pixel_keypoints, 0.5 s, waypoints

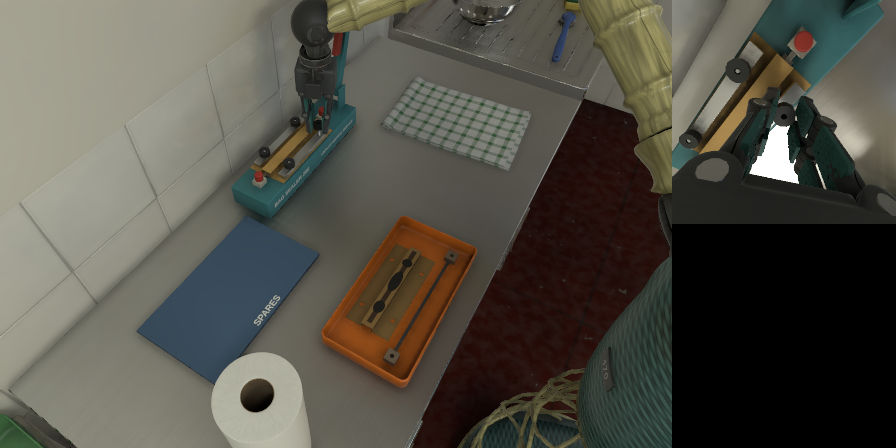R -40 -232 1106, 1 62 78, 99 9 -8, 21. Base. Camera 832, -1 -62 -78

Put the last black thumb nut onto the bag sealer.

R479279505474347504489348504 B500500500
